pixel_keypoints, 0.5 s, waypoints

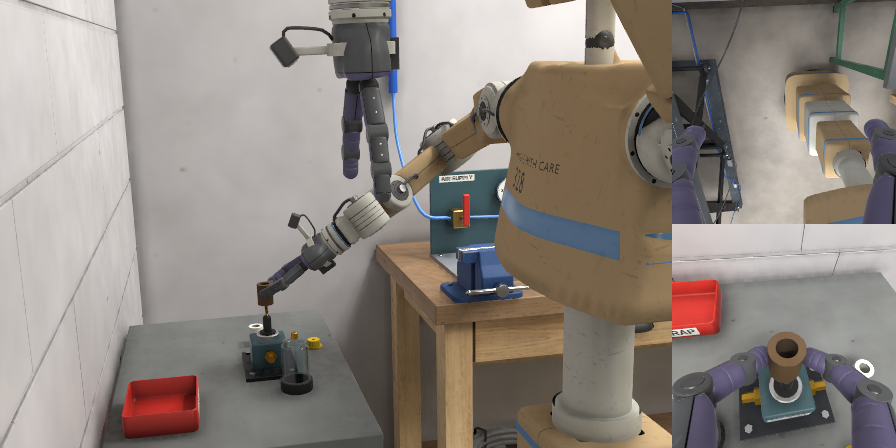R -130 124 1543, -79 59 15, 2 -22 97, 24, tips 0 -19 146, 0 22 146. L 29 -48 810, 4 98 21, -18 -20 96, 126, tips 0 75 146, 0 -74 147. Base. Camera 1457, -4 -98 -21

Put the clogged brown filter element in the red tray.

R456519469404581471406574463t500511496i500484495 L524243500514412500545443500 B500500500
